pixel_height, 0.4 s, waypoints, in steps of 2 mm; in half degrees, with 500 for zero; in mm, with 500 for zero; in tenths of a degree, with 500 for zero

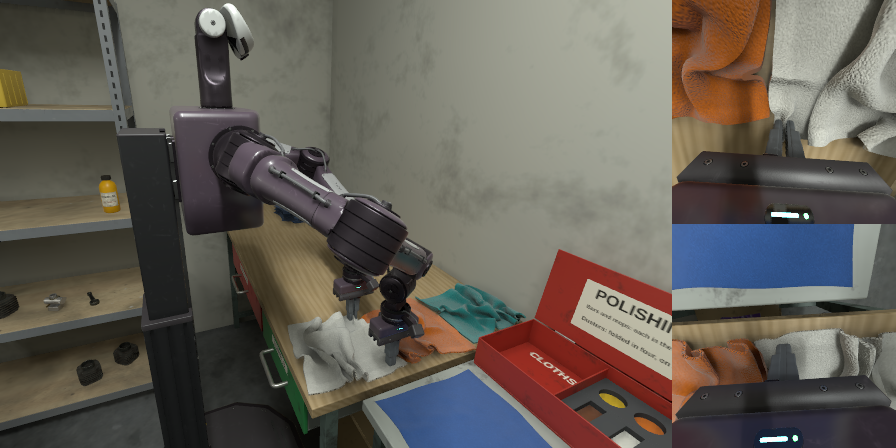R 152 600 689, 1 100 0, -90 0 -45, 0. L 65 605 876, -1 100 0, -89 0 -45, 4. Base. Camera 1441, 1 34 94, 100 -3 0

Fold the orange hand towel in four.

R390355425500500501534 L351314418500500500497 B500500500
